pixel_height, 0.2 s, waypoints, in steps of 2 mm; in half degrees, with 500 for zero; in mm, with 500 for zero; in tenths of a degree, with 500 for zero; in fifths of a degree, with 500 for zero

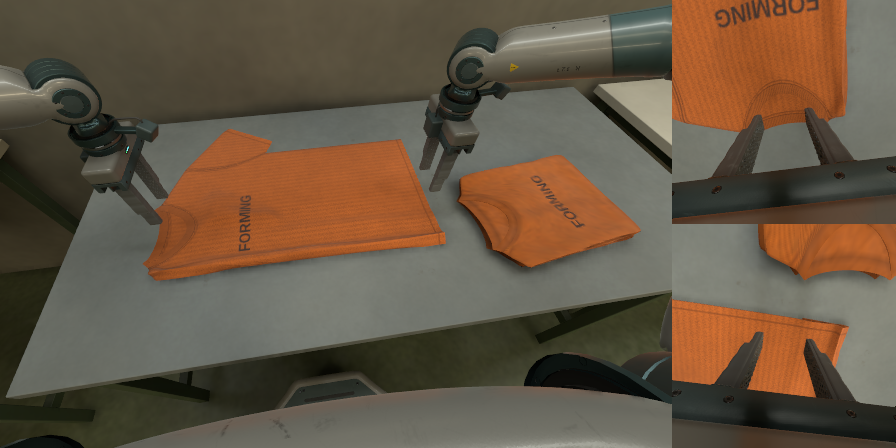R 219 489 475, 0 100 -1, 15 -1 -99, 59. L -382 489 385, 0 100 0, 15 0 -99, 60. Base. Head -8 55. Camera 1394, 0 82 57, 100 0 0

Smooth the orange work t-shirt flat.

R422162448501500500500 L163191448501500500500 B500500500
